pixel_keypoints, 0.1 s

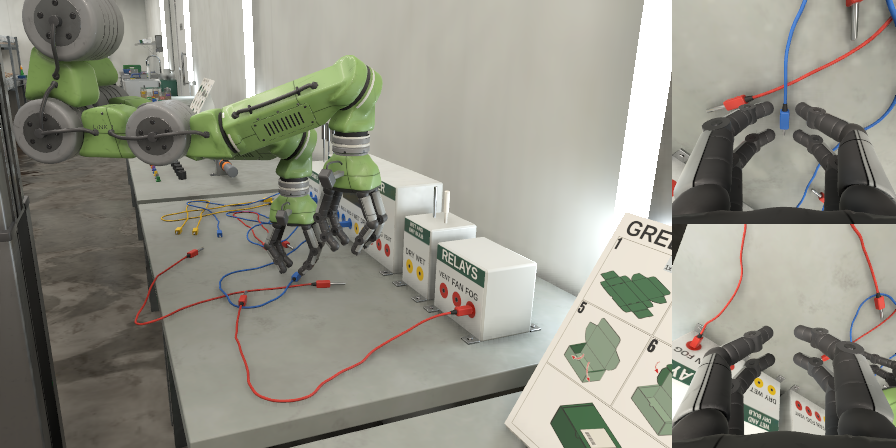R 23 29 968, 0 96 29, -89 -13 44, 22, tips 18 -19 147, 18 19 146, -18 19 147, -18 -19 146. L -82 83 1177, 0 96 29, -97 -8 23, 23, tips 18 20 146, 18 -20 146, -18 -18 146, -18 19 146. Base. Camera 454, 0 -96 -29

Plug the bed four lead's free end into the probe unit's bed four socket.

R514419500525527499500522501t500499500i500500500m500501500r500500500 L458485503452569502466571504t500493498i500510497m500510497r500490497 B500500500
